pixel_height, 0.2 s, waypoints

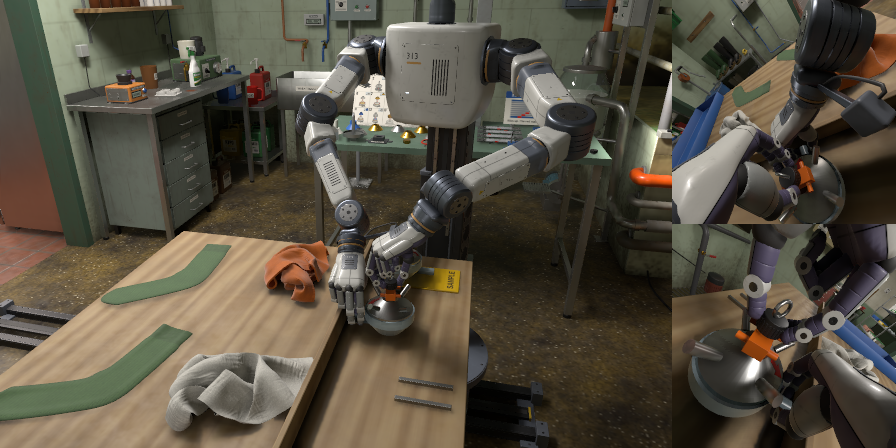R 35 639 929, 3 98 -18, -14 -18 -97, 13, tips 15 32 124, 24 60 125, 6 60 125, -11 43 56, -22 42 51. L 104 543 918, 1 100 -1, 100 -1 1, 20, tips 16 -27 124, 24 -62 126, 6 -62 124, -10 -41 57, -22 -41 51. Base. Camera 662, -1 41 91, 100 2 0

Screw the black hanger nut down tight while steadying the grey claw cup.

R356316023500500500487t501517494i498491497m499494498r500500500l501499500 L389280119501544500485t501483496i498511496m499507497r499500500l500500500 B500500500
